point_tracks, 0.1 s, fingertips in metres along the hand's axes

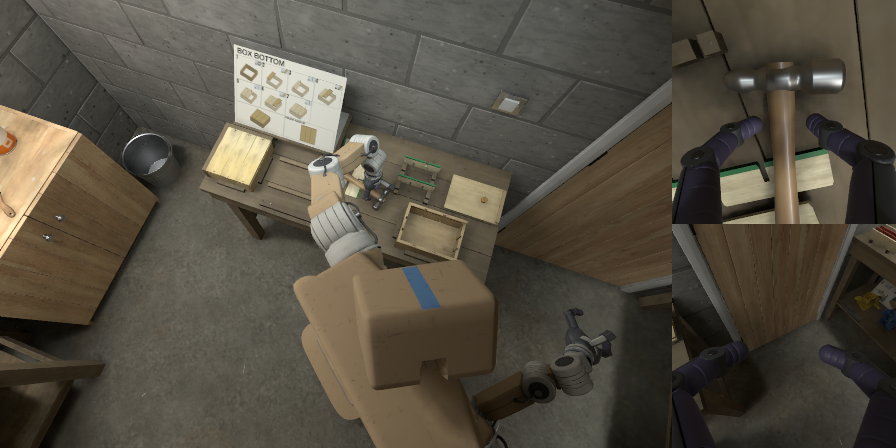R 679 267 1013, 65 -30 70, 61 75 -25, 60, tips 0 -39 138, 0 38 139. L 143 -123 1466, 8 36 93, -56 79 -26, 39, tips 0 28 146, 0 -28 147. Base. Camera 1385, -1 -31 -95
0: (581.0, 346.9, 0.929)
1: (578.6, 311.0, 1.023)
2: (602.1, 335.6, 1.003)
3 thumb: (0.000, -0.039, 0.138)
4 index: (0.000, 0.038, 0.139)
10: (372.4, 176.3, 1.355)
11: (368.0, 197.0, 1.459)
12: (376.2, 185.2, 1.474)
13 thumb: (0.000, 0.028, 0.146)
14 index: (0.000, -0.028, 0.147)
base: (0.000, 0.000, 0.000)

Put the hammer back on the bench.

0: (581.0, 346.8, 0.930)
1: (578.6, 311.0, 1.023)
2: (602.1, 335.6, 1.003)
4 index: (0.000, 0.038, 0.138)
10: (372.3, 177.1, 1.363)
11: (368.0, 197.7, 1.466)
12: (376.2, 185.9, 1.482)
